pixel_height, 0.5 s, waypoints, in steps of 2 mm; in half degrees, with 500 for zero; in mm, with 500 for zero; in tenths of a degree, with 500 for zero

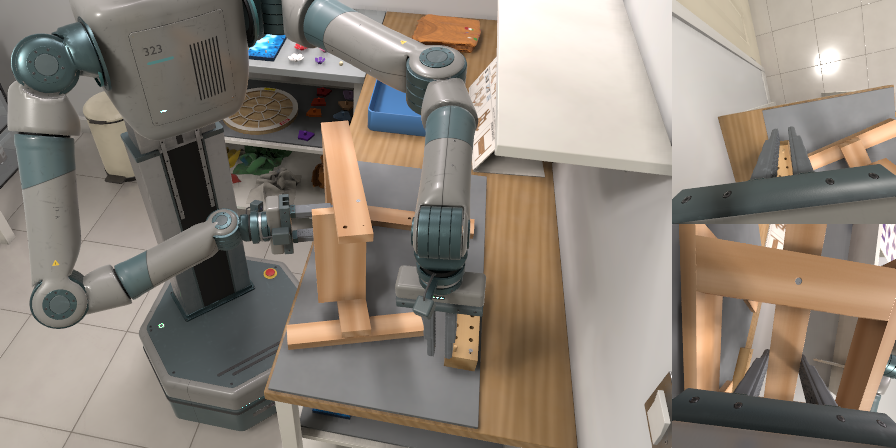R 15 859 869, 100 -1 9, -2 -100 6, 50. L 166 827 533, 10 99 -7, -96 12 24, 17. Base. Camera 1818, -1 71 71, 100 1 0

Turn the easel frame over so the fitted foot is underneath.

R346219480496499499490 L456335454508497511500 B500500500
